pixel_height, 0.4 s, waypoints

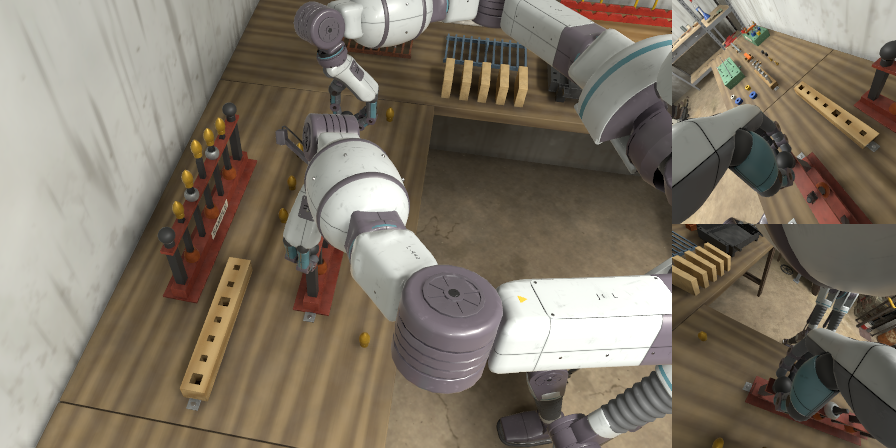R 22 969 1120, -25 96 9, 92 26 -29, 24, tips 21 37 152, 34 81 154, 9 81 154. L -51 970 739, 10 97 23, 36 -25 90, 24, tips 22 -37 152, 33 -82 154, 8 -80 154. Camera 1172, 0 77 63, 100 0 0

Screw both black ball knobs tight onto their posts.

R346114205500604502485t504533488i497482494m499483493 L310246202500605500485t502472490i498516496m500513495
